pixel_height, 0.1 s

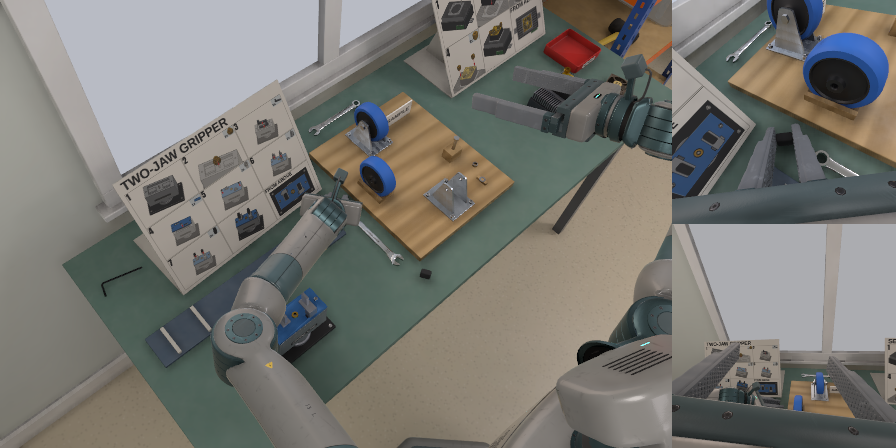R 300 697 704, -75 30 59, 66 24 72, 128. L 54 1186 811, 13 72 68, 98 0 -18, 24. Base. Camera 1212, 4 85 53, 100 -4 0

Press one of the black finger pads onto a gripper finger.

R501087515500500500500 L336195048500503500477 B500500500
